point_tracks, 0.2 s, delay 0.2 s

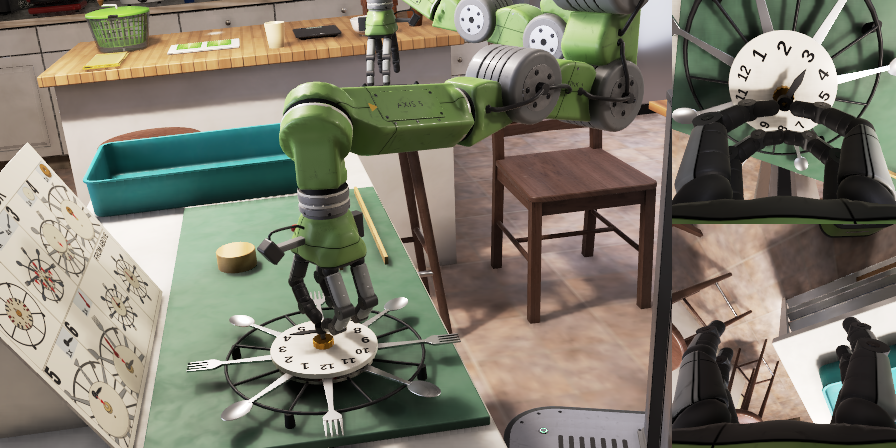R 114 -354 1886, 8 93 37, -23 38 -90, 126, tips 18 -74 147, 18 74 147, -18 74 147, -18 -74 147. L -1 122 983, 8 92 37, -57 -27 78, 10, tips 18 13 131, 18 -13 131, -18 -6 130, -18 6 130. Base. Camera 1362, -8 -93 -37
0: (380.1, 21.2, 1.842)
1: (388.3, 66.8, 1.952)
2: (377.6, 79.7, 1.821)
3: (0.018, -0.074, 0.147)
4: (0.018, 0.074, 0.147)
5: (-0.018, 0.074, 0.147)
6: (-0.018, -0.074, 0.147)
10: (326.0, 232.4, 0.938)
11: (327.2, 317.7, 0.995)
12: (340.9, 326.5, 0.971)
13: (0.018, 0.013, 0.131)
14: (0.018, -0.013, 0.131)
15: (-0.018, -0.006, 0.130)
16: (-0.018, 0.006, 0.130)
base: (0.000, 0.000, 0.000)

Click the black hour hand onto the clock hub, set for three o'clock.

0: (380.0, 21.2, 1.842)
1: (388.3, 66.7, 1.952)
2: (377.6, 79.6, 1.820)
10: (326.7, 237.8, 0.941)
11: (330.1, 324.1, 0.993)
12: (339.2, 330.1, 0.978)
13: (0.018, 0.005, 0.125)
14: (0.018, -0.002, 0.125)
15: (-0.018, 0.004, 0.124)
16: (-0.018, -0.004, 0.124)
